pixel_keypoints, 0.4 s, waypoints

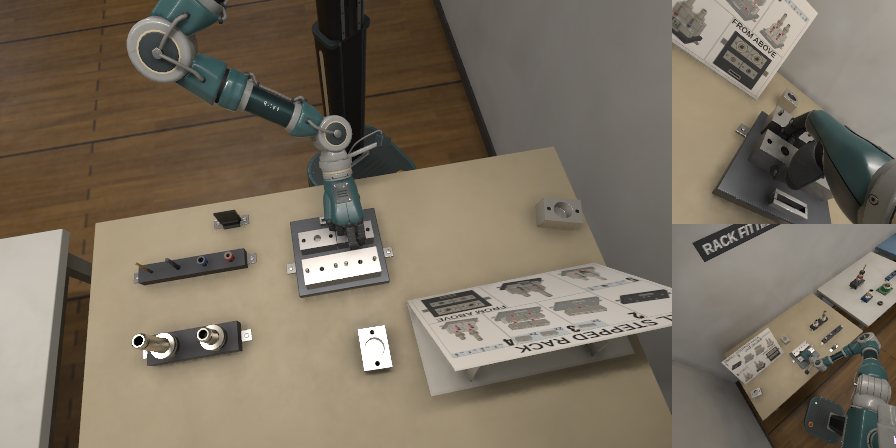R 40 19 870, 11 61 79, 14 77 -62, 35, tips 14 20 124, 23 71 125, 6 71 125, -10 43 56, -22 42 51. Base. Camera 869, -5 -37 -93

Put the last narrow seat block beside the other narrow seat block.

R513460509515502503518524514t503533489i498483496m500485494r500499500l500500500 B500500500
